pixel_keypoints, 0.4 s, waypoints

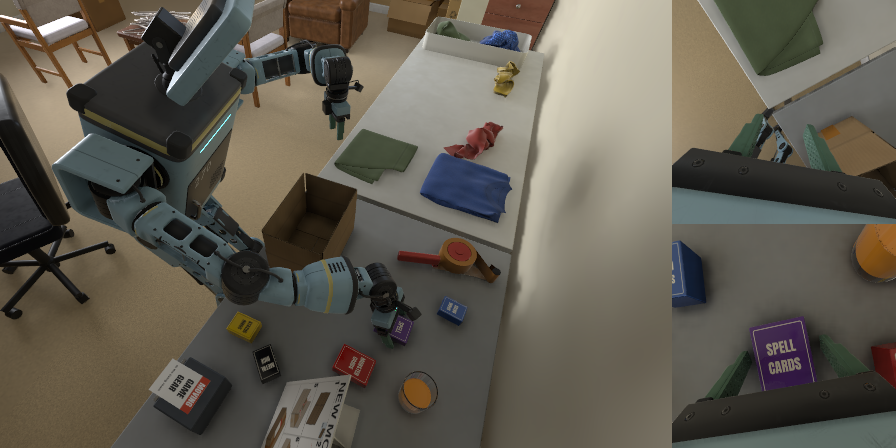R 167 288 916, 31 72 62, -44 69 -58, 95. L 1 -319 1123, -2 63 78, 38 72 -58, 57. Base. Camera 905, 3 -63 -78

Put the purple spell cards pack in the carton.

R549616501563634489553670513 L500311500 B500500500
